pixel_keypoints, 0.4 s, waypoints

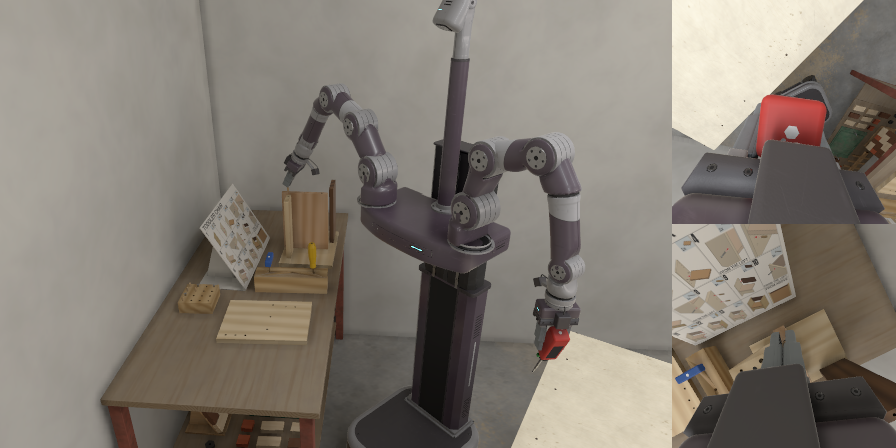R -199 -170 2164, -42 68 60, 38 -47 80, 6. L 544 304 1349, 0 90 45, -100 1 -1, 46. Base. Camera 1908, 0 -89 -45

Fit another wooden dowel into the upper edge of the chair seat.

R462404500450438503451436498 L720618499700676499722676499 B500501500
